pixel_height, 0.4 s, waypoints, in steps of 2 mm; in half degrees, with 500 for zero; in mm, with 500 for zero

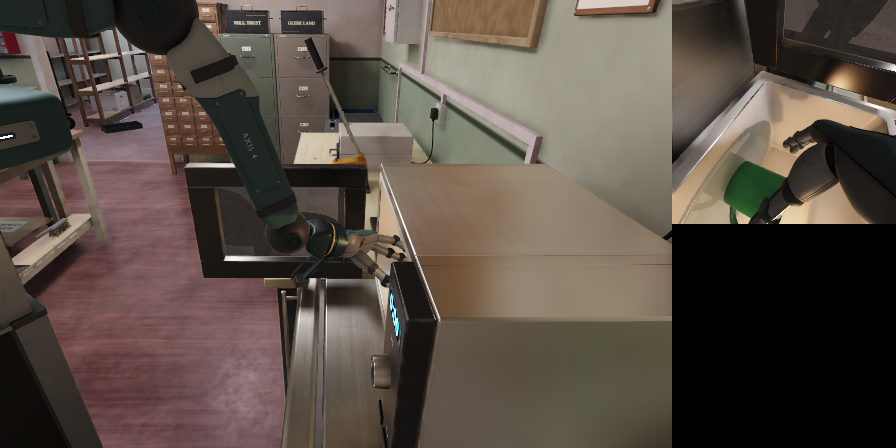R 127 419 620, 83 46 -32, 37 -2 93, 96, tips 15 -11 123, 21 103 125, 4 104 125. Camera 1399, 0 46 89, 100 -1 0

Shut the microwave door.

R351268497510502507476t500514501i500489501m500483500
